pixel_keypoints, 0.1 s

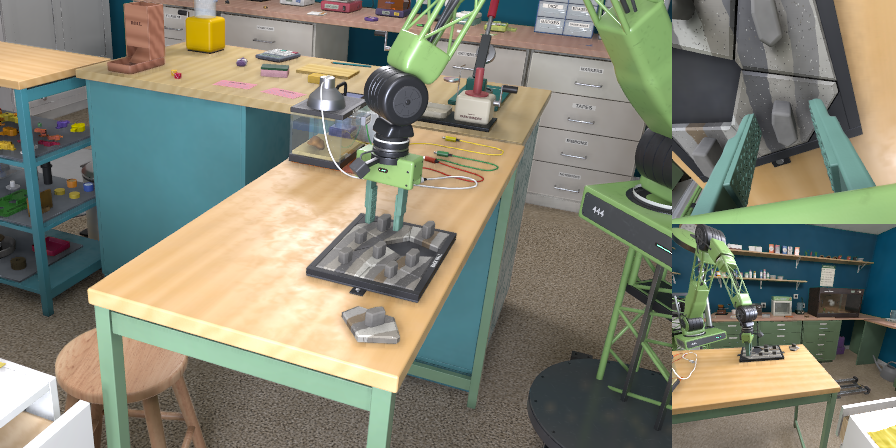R 88 1 1306, -6 91 40, -87 -25 44, 46. Base. Camera 554, 6 -91 -41

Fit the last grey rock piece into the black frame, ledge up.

R553396493563495493532482494 B500500500
